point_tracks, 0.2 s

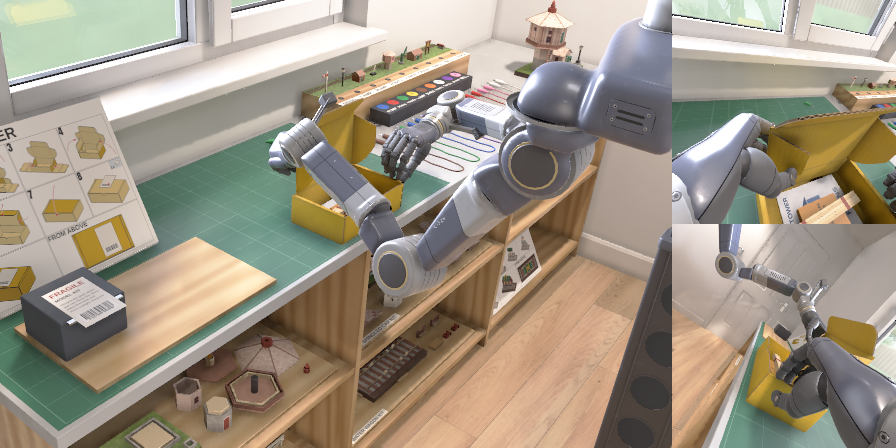R 144 -108 1684, -44 90 0, -47 -23 -85, 16, tips 15 31 125, 21 61 125, 4 63 126, -12 63 122, -27 65 109. L -57 -130 1566, 39 33 86, 78 39 -50, 26, tips 15 -29 123, 21 -68 125, 4 -71 125, -13 -67 122, -28 -69 110. Base. Camera 1572, 6 -86 -50
0: (423.7, 125.9, 1.684)
1: (402.9, 176.6, 1.699)
2: (396.6, 171.9, 1.668)
3: (0.015, 0.031, 0.125)
4: (0.021, 0.061, 0.125)
5: (0.004, 0.063, 0.126)
6: (-0.012, 0.063, 0.122)
7: (-0.027, 0.065, 0.109)
10: (281.1, 134.9, 1.463)
11: (315.7, 163.7, 1.554)
12: (298.9, 156.1, 1.577)
13: (0.015, -0.029, 0.123)
14: (0.021, -0.068, 0.125)
15: (0.004, -0.071, 0.125)
16: (-0.013, -0.067, 0.122)
17: (-0.028, -0.069, 0.110)
base: (0.000, 0.000, 0.000)

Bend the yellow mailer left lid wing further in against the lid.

0: (422.8, 129.4, 1.687)
1: (401.7, 179.4, 1.697)
2: (397.9, 176.9, 1.679)
3: (0.014, 0.032, 0.124)
4: (0.021, 0.060, 0.125)
5: (0.004, 0.052, 0.123)
7: (-0.027, 0.064, 0.109)
10: (280.8, 134.0, 1.468)
11: (314.0, 162.2, 1.562)
12: (298.7, 155.5, 1.582)
13: (0.016, -0.031, 0.123)
14: (0.021, -0.066, 0.125)
15: (0.004, -0.069, 0.125)
16: (-0.013, -0.066, 0.122)
17: (-0.028, -0.067, 0.110)
